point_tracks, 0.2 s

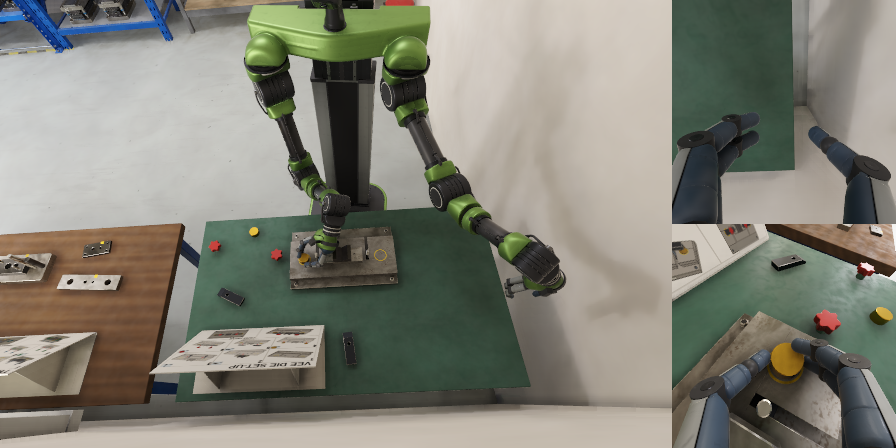R -112 123 1167, -68 57 46, -53 -81 24, 27, tips 0 -23 145, 12 16 145, -12 27 147. L 548 199 953, 6 47 88, 99 6 -10, 53, tips 0 36 146, 12 -34 147, -12 -34 147. Base. Camera 1997, -6 -47 -88
0: (325.8, 238.9, 1.112)
1: (306.9, 263.1, 1.162)
2: (300.2, 251.9, 1.173)
3: (0.000, -0.023, 0.145)
4: (0.012, 0.016, 0.145)
5: (-0.012, 0.027, 0.147)
10: (543.7, 277.8, 0.848)
11: (536.3, 292.2, 0.950)
12: (509.8, 290.2, 0.957)
13: (0.000, 0.036, 0.146)
14: (0.012, -0.034, 0.147)
15: (-0.012, -0.034, 0.147)
base: (0.000, 0.000, 0.000)

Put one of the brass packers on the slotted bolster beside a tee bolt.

0: (325.8, 238.9, 1.112)
1: (307.8, 264.7, 1.160)
2: (299.2, 250.3, 1.175)
3: (0.000, -0.032, 0.145)
4: (0.012, 0.028, 0.146)
5: (-0.012, 0.035, 0.147)
10: (543.7, 277.8, 0.848)
11: (536.3, 292.3, 0.950)
12: (509.7, 290.2, 0.957)
14: (0.012, -0.035, 0.147)
15: (-0.012, -0.035, 0.147)
base: (0.000, 0.000, -0.001)
